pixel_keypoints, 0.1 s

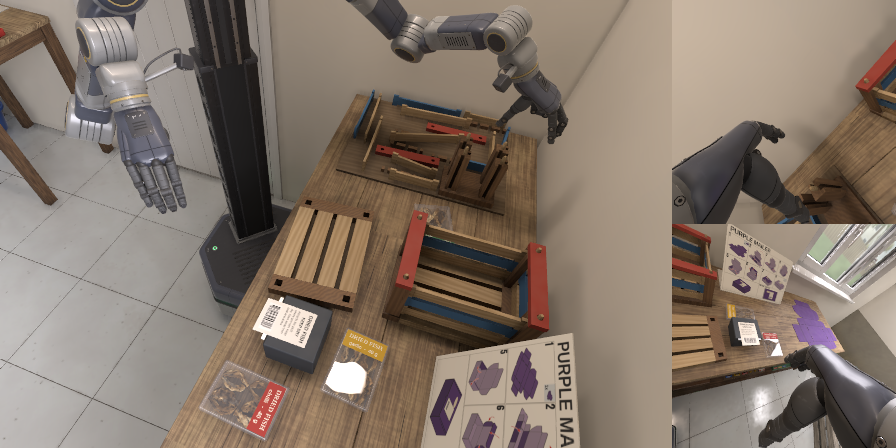R -303 -79 693, -6 62 78, 45 72 -53, 96, tips 15 -12 123, 21 106 124, 4 106 125, -13 107 122, -28 104 102. L 442 -219 876, 6 50 86, -89 -36 28, 96, tips 15 12 123, 24 -105 124, 6 -106 125, -10 -40 66, -22 -39 60. Base. Camera 826, 6 -62 -78

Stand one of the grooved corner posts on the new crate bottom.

R314355500329405500343467500 L710284541664333535713352545t500500500i500500500m500500500r500500501l500500500 B500500500
